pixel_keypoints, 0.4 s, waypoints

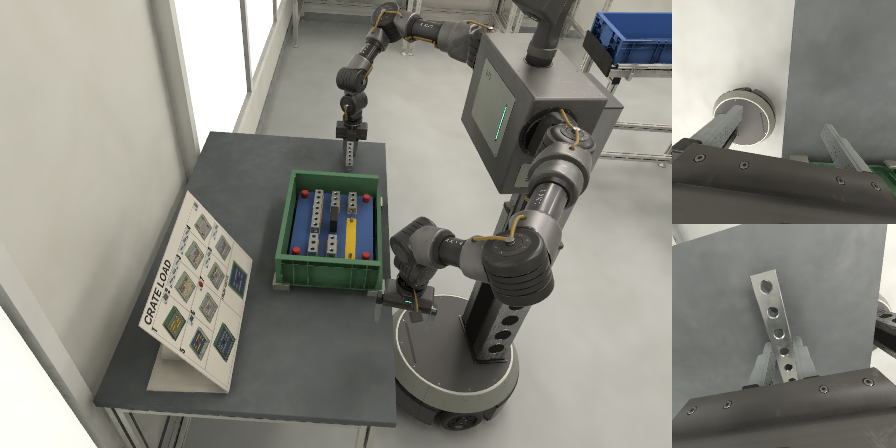R 51 -265 1825, -5 73 68, 100 6 0, 25. L 162 236 1197, -5 73 68, -98 -17 12, 110. Base. Camera 1096, 5 -73 -68

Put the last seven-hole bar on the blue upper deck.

R518333410512380414519380414 L572596500 B500500500
